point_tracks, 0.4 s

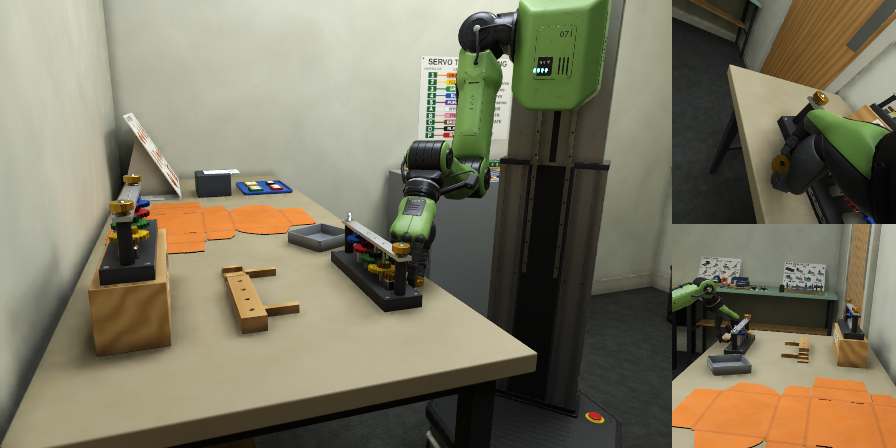R 139 92 849, -1 97 24, -43 21 -88, 17, tips 15 24 124, 15 69 125, 7 43 74, -10 40 66. Base. Camera 312, 0 -97 -24
0: (418.5, 208.6, 0.820)
1: (418.1, 273.1, 0.865)
2: (412.0, 279.6, 0.832)
3: (0.015, 0.024, 0.124)
4: (0.015, 0.069, 0.125)
5: (0.007, 0.043, 0.074)
6: (-0.010, 0.040, 0.066)
base: (0.000, 0.000, 0.000)

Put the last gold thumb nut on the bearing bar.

0: (418.6, 209.4, 0.820)
1: (418.0, 274.2, 0.863)
2: (412.7, 279.9, 0.835)
3: (0.015, 0.027, 0.124)
4: (0.015, 0.065, 0.125)
5: (0.006, 0.043, 0.074)
6: (-0.010, 0.041, 0.066)
